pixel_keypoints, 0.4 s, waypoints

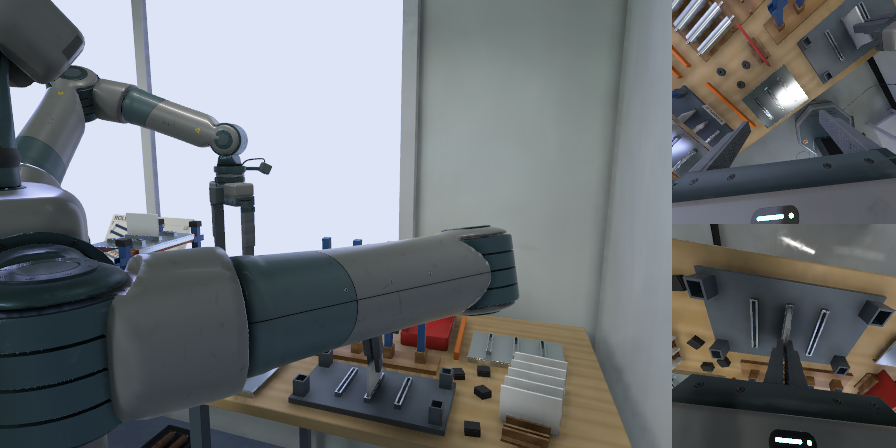R 86 306 990, 13 87 47, -93 -5 35, 4. L -234 70 1035, 0 99 16, 64 12 -76, 128. Base. Camera 1342, 0 -99 -17

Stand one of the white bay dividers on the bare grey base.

R533649502542713503535711500 L395467500413553500383536500
